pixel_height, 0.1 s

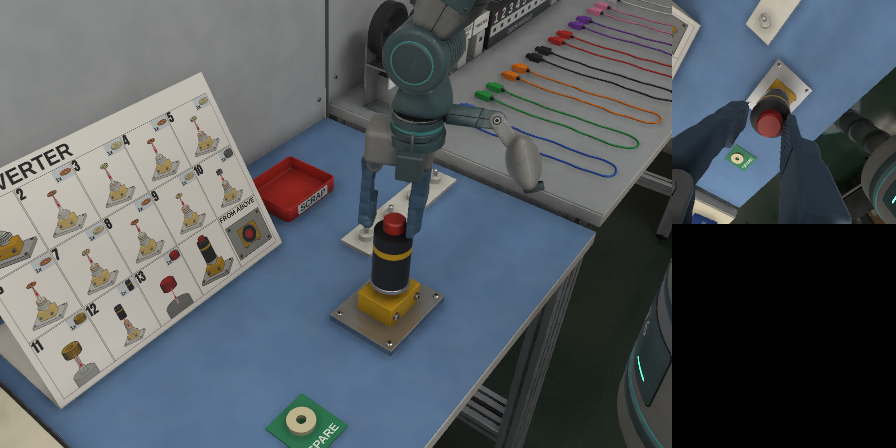R 99 576 701, 0 100 1, 97 0 -25, 44. Base. Camera 748, 0 64 77, 100 -1 0

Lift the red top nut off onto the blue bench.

R404226171500555501500 B500500500
